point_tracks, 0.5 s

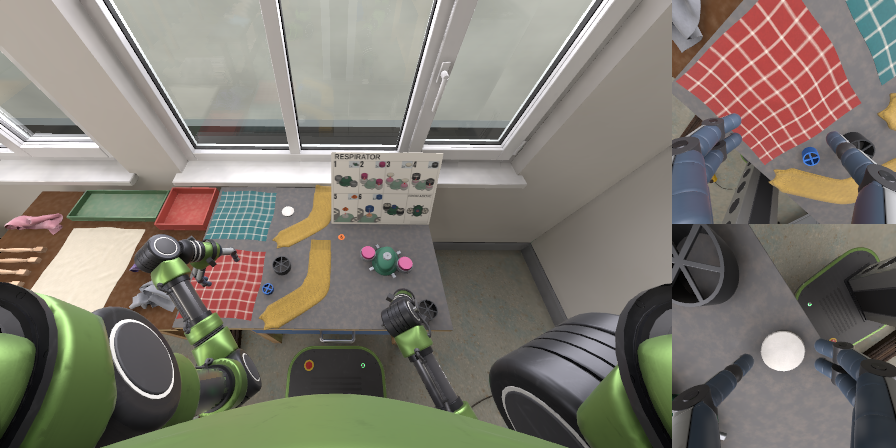R 195 302 810, 0 54 84, -51 72 -47, 66, tips 0 -42 146, 12 41 147, -12 41 146. L -380 151 792, 0 54 84, 71 -59 38, 93, tips 0 56 145, 12 -54 146, -12 -54 146. Base. Head 0 57. Camera 1633, 0 -54 -84
0: (400.8, 302.8, 0.709)
1: (397.4, 301.1, 0.830)
2: (387.4, 323.9, 0.789)
3: (0.000, -0.042, 0.146)
4: (0.012, 0.041, 0.147)
5: (-0.012, 0.041, 0.146)
10: (203.9, 252.8, 0.691)
11: (235.2, 257.6, 0.814)
12: (204.9, 280.2, 0.771)
13: (0.000, 0.056, 0.145)
14: (0.012, -0.054, 0.146)
15: (-0.012, -0.054, 0.146)
base: (0.000, 0.000, 0.000)
head: (0.002, 0.999)

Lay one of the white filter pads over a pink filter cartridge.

0: (400.7, 303.0, 0.714)
1: (397.2, 301.2, 0.835)
2: (387.4, 323.7, 0.795)
4: (0.012, 0.040, 0.147)
5: (-0.012, 0.040, 0.146)
10: (203.8, 252.8, 0.692)
11: (235.2, 257.6, 0.814)
12: (204.8, 280.3, 0.771)
14: (0.012, -0.055, 0.146)
15: (-0.012, -0.055, 0.146)
